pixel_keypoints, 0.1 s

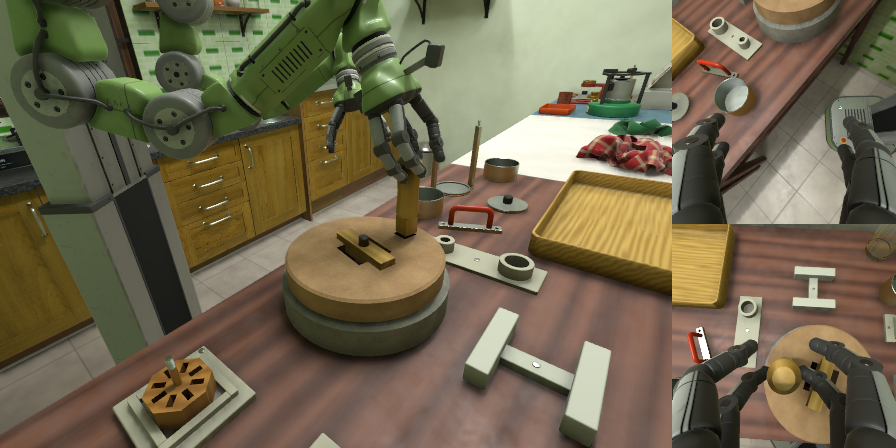R 122 -88 500, 41 90 16, -58 39 -71, 56, tips 18 -36 147, 18 36 147, -18 23 149, -18 -24 149. L 58 -214 865, 16 98 -11, -98 17 12, 126, tips 18 74 147, 18 -74 147, -18 -74 147, -18 74 147. Base. Camera 366, -5 -89 -45

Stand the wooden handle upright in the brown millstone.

R548298503590403501570424509t500500500i500500500m500488497r500511497 L514309500 B500500500
